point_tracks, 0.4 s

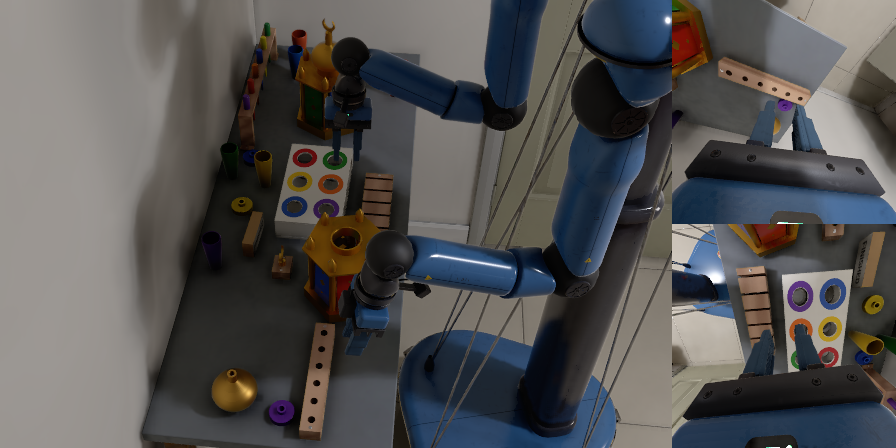R 22 -150 1803, -3 79 61, -100 -2 -1, 31. L 30 201 1474, -24 69 68, 10 72 -69, 27. Base. Camera 1404, 0 -68 -73
0: (347.5, 102.1, 1.730)
1: (357.7, 152.2, 1.804)
2: (333.4, 151.7, 1.803)
10: (370.7, 295.4, 1.392)
11: (353.8, 350.4, 1.457)
12: (350.7, 328.3, 1.490)
base: (0.000, 0.000, 0.000)

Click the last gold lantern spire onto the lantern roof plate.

0: (358.2, 81.3, 1.805)
1: (367.8, 127.5, 1.886)
2: (344.7, 128.1, 1.883)
10: (370.7, 295.3, 1.392)
11: (353.8, 350.4, 1.458)
12: (350.7, 328.2, 1.490)
